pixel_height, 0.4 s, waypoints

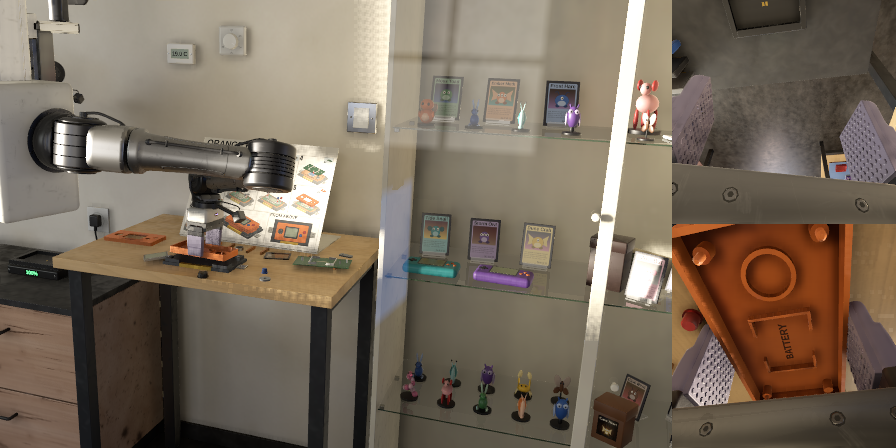R -311 485 1631, -5 100 -5, -30 -6 -95, 79. L -834 265 2056, 0 100 0, 81 0 -58, 94. Base. Camera 527, 1 25 97, 100 -3 0

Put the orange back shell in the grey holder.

R203248035499500499496 B500500500
